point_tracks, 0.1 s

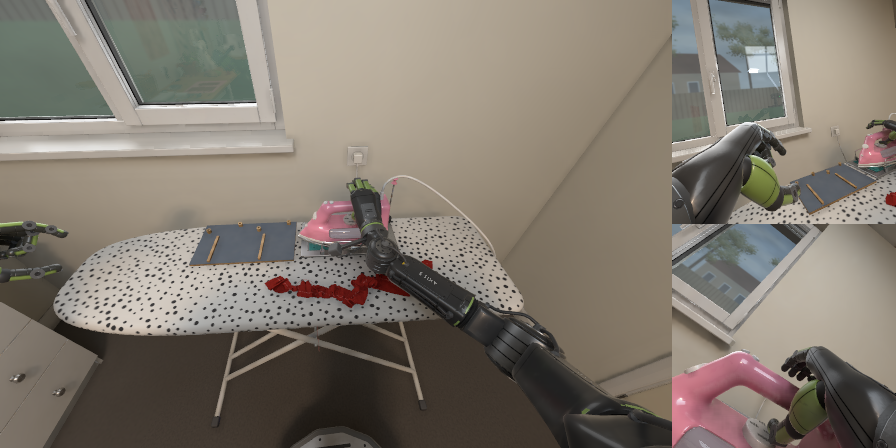R 48 -68 717, -16 -20 97, -9 -97 -21, 70, tips 10 4 121, 22 90 125, 4 89 125, -13 90 122, -28 91 109. L -504 48 437, 62 11 78, 1 99 -15, 29, tips 15 -16 124, 15 -77 125, 6 -44 75, -10 -40 66, -21 -39 59. Base. Head -6 43. Camera 1434, 0 -73 -68
0: (362.2, 205.1, 0.601)
1: (352.5, 214.9, 0.727)
2: (350.2, 184.4, 0.707)
3: (0.010, 0.004, 0.121)
4: (0.022, 0.090, 0.125)
5: (0.004, 0.089, 0.125)
6: (-0.013, 0.090, 0.122)
7: (-0.028, 0.091, 0.109)
10: (-76.3, 247.5, 0.344)
11: (50.8, 263.7, 0.433)
12: (55.2, 236.2, 0.441)
13: (0.015, -0.016, 0.124)
14: (0.015, -0.077, 0.125)
15: (0.006, -0.044, 0.075)
16: (-0.010, -0.040, 0.066)
17: (-0.021, -0.039, 0.059)
base: (0.000, 0.000, 0.000)
head: (-0.098, 0.750)

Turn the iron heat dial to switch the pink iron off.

0: (358.2, 207.2, 0.600)
1: (349.2, 217.6, 0.727)
2: (346.6, 185.0, 0.706)
3: (0.013, -0.002, 0.121)
4: (0.022, 0.089, 0.125)
6: (-0.013, 0.091, 0.122)
7: (-0.028, 0.091, 0.108)
10: (-75.8, 247.4, 0.344)
11: (51.0, 263.4, 0.434)
12: (55.5, 236.2, 0.441)
13: (0.015, -0.017, 0.124)
16: (-0.010, -0.041, 0.066)
head: (-0.100, 0.750)
